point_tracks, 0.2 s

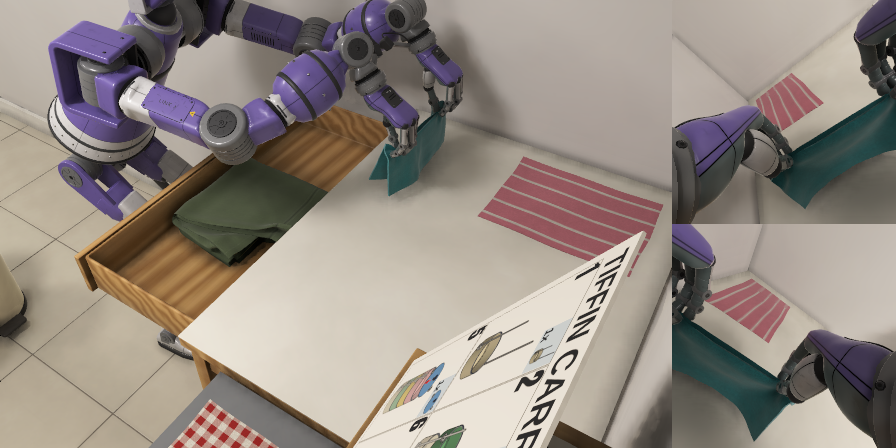R 132 -164 1325, 3 73 68, 82 38 -44, 0, tips 14 43 123, 18 59 126, 3 55 125, -12 50 122. L 231 -262 1425, 3 73 68, -82 -38 44, 0, tips 17 -44 123, 22 -60 126, 4 -57 125, -12 -52 122. Base. Camera 1744, -3 -73 -68
0: (400.1, 95.3, 1.243)
1: (393.6, 143.3, 1.329)
2: (401.8, 146.4, 1.321)
3: (0.014, 0.043, 0.123)
4: (0.018, 0.059, 0.126)
5: (0.003, 0.055, 0.125)
6: (-0.012, 0.050, 0.122)
10: (442.2, 58.9, 1.342)
11: (433.6, 105.8, 1.429)
12: (441.5, 108.4, 1.420)
13: (0.017, -0.044, 0.123)
14: (0.022, -0.060, 0.126)
15: (0.004, -0.057, 0.125)
16: (-0.012, -0.052, 0.122)
base: (0.000, 0.000, 0.000)

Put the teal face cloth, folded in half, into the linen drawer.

0: (400.0, 95.3, 1.243)
1: (393.5, 143.3, 1.329)
2: (401.7, 146.4, 1.320)
3: (0.018, 0.069, 0.110)
4: (0.020, 0.038, 0.117)
5: (0.005, 0.047, 0.121)
6: (-0.013, 0.050, 0.122)
10: (442.2, 58.7, 1.343)
11: (433.6, 105.6, 1.429)
12: (441.5, 108.3, 1.420)
13: (0.019, -0.069, 0.110)
14: (0.020, -0.040, 0.118)
15: (0.005, -0.049, 0.121)
base: (-0.010, 0.000, -0.016)
